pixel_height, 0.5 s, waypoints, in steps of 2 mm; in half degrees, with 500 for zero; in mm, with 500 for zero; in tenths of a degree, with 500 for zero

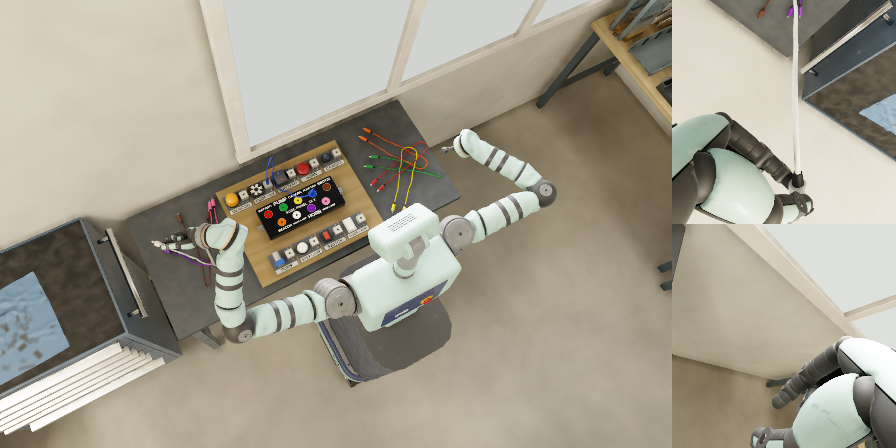R 601 1633 901, 25 97 -6, 20 0 98, 11, tips 13 23 104, 13 55 105, 5 37 63. L -349 1263 381, -96 6 -28, 14 -76 -63, 1, tips 14 -30 104, 13 -49 106, 5 -38 53. Base. Camera 2694, 7 94 33, 100 -7 0

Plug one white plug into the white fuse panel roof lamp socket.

R463145531500500500499t500500500i500500500m500500500 L151240743499499501499t502478490i505524489 B500500500
